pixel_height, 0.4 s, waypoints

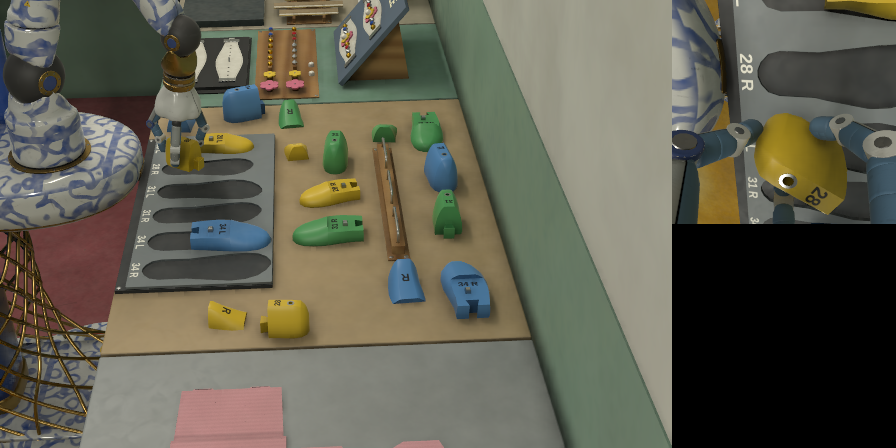R -330 995 1733, -14 99 6, 89 15 -44, 45, tips 0 -28 145, 28 16 146, -27 15 146. Base. Camera 1078, -1 56 83, 100 2 0

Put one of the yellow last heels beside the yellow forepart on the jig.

R176125079501447501485t500509497i481493493m519494493 B500500500
